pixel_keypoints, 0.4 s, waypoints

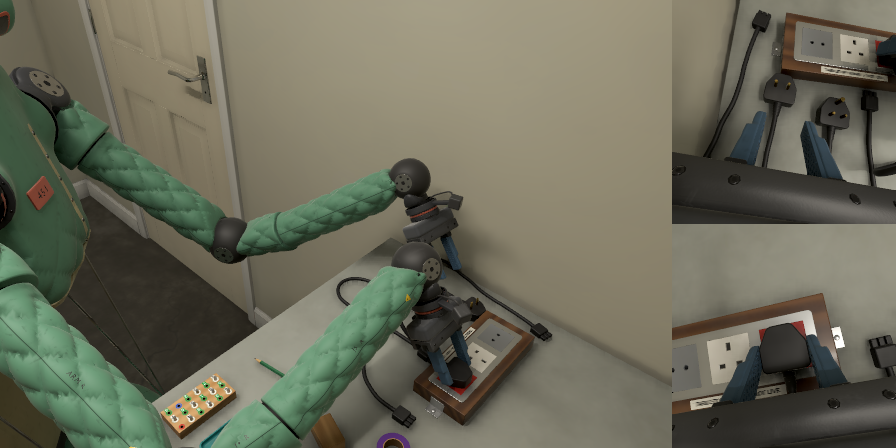R 216 262 1007, 37 90 23, -69 43 -58, 49. L 239 95 1183, 40 91 7, -77 38 -52, 40. Camera 1656, -1 -81 -58

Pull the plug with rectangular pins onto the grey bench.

R596623495627694493608723498 L588489500
